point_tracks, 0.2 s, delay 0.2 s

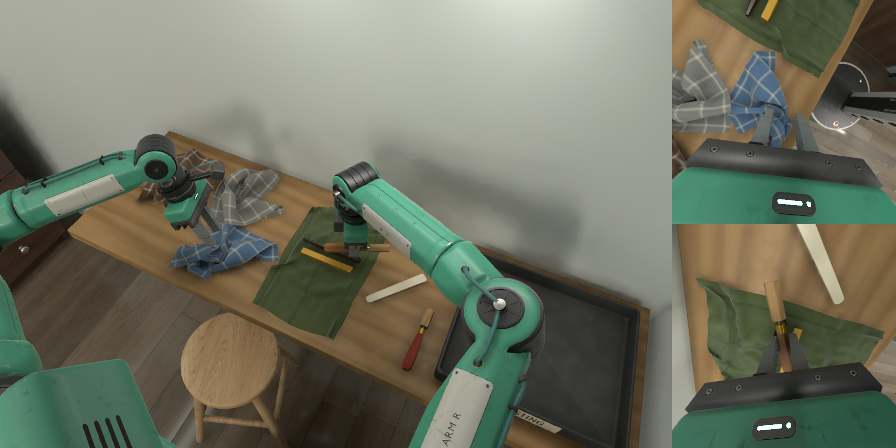R 41 51 1030, 1 60 80, 0 80 -60, 17. L -266 20 988, 31 68 67, -13 72 -68, 31. Base. Camera 927, 0 -60 -80
0: (354.6, 212.7, 0.934)
1: (353.0, 238.9, 1.042)
2: (353.4, 252.7, 1.019)
10: (181.2, 192.1, 0.908)
11: (207.4, 241.4, 0.970)
12: (214.8, 223.8, 1.005)
base: (0.000, 0.000, 0.000)

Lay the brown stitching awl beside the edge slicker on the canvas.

0: (341.3, 198.4, 0.968)
1: (342.8, 226.1, 1.074)
2: (339.0, 237.0, 1.056)
10: (181.1, 192.1, 0.908)
11: (207.4, 241.4, 0.970)
12: (214.7, 223.8, 1.005)
